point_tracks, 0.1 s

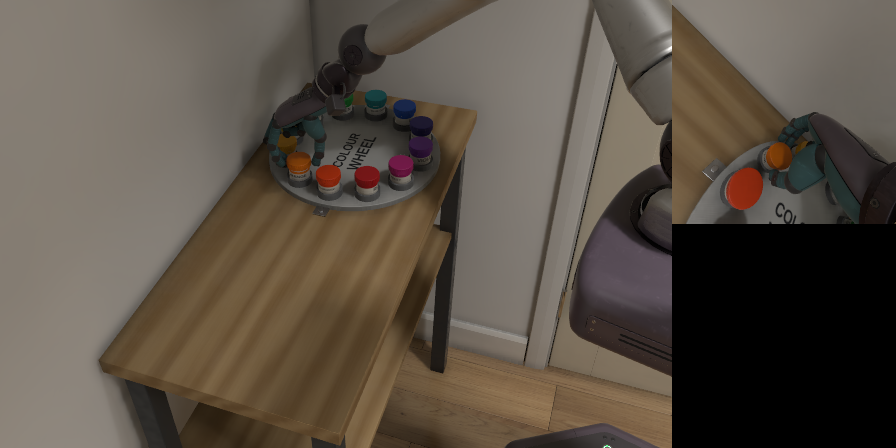R -65 -114 1324, 4 75 66, -99 -8 15, 44, tips 15 17 124, 24 76 125, 7 76 125, -10 41 63, -21 39 56. Base. Camera 848, -4 -75 -66
0: (292.2, 98.0, 1.244)
1: (315.7, 158.4, 1.319)
2: (279.6, 156.0, 1.329)
3: (0.015, 0.017, 0.124)
4: (0.024, 0.076, 0.125)
5: (0.007, 0.076, 0.125)
6: (-0.010, 0.041, 0.063)
7: (-0.021, 0.039, 0.056)
base: (0.000, 0.000, 0.000)

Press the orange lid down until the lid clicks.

0: (291.9, 91.0, 1.236)
1: (315.8, 152.2, 1.311)
2: (278.9, 149.8, 1.321)
3: (0.015, 0.018, 0.124)
5: (0.007, 0.077, 0.125)
6: (-0.010, 0.041, 0.064)
7: (-0.021, 0.039, 0.059)
